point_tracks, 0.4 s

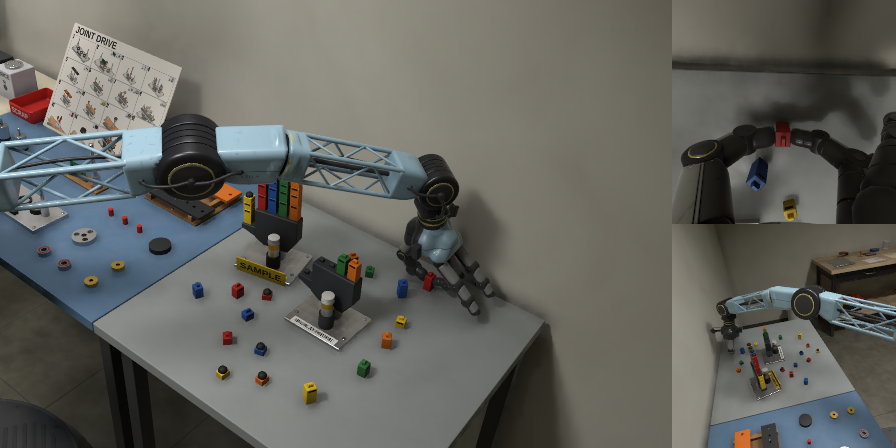R 207 124 1571, 7 74 67, 79 37 -50, 15, tips 0 -21 158, 30 124 157, 0 16 160, -30 124 157. Base. Camera 1022, 7 -81 -58
0: (430.8, 239.9, 1.491)
1: (423.2, 276.6, 1.580)
2: (436.7, 283.1, 1.562)
3: (0.000, -0.021, 0.158)
4: (0.030, 0.124, 0.157)
5: (0.000, 0.016, 0.160)
6: (-0.030, 0.124, 0.157)
base: (0.000, 0.000, 0.000)

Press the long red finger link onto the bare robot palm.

0: (424.8, 231.6, 1.483)
1: (419.4, 270.1, 1.568)
2: (427.6, 273.4, 1.560)
3: (0.000, -0.006, 0.150)
4: (0.030, 0.112, 0.167)
5: (0.000, -0.007, 0.146)
6: (-0.030, 0.112, 0.167)
